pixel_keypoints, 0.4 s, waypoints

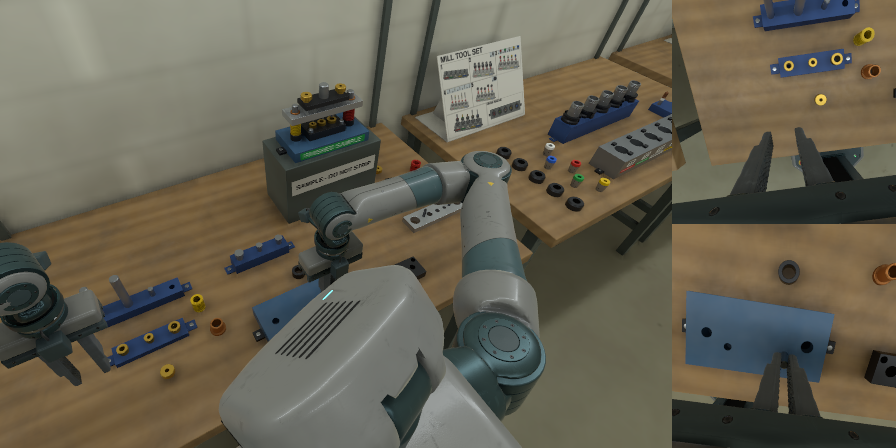R -16 163 941, -4 69 72, 85 -35 38, 10. L -415 246 685, -5 69 72, 85 -35 39, 33. Base. Camera 862, 5 -69 -72

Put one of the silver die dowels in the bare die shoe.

R494563512488612513496606509 L223663500272704500237727500 B500500500
